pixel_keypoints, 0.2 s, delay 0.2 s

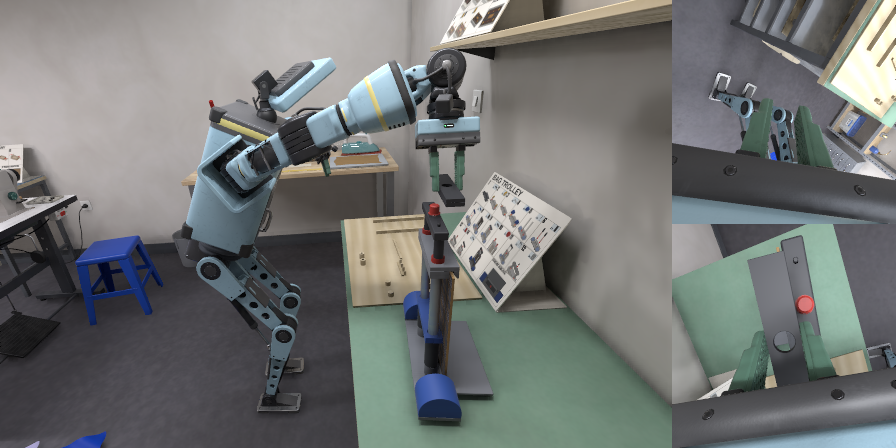R 212 -75 662, 4 100 6, -99 3 11, 32. L -41 -258 1750, 26 95 -18, 26 -25 -93, 23. Base. Camera 1403, -7 -91 -40

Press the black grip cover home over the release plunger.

R597357467604454469593454464 L485390500 B500500500
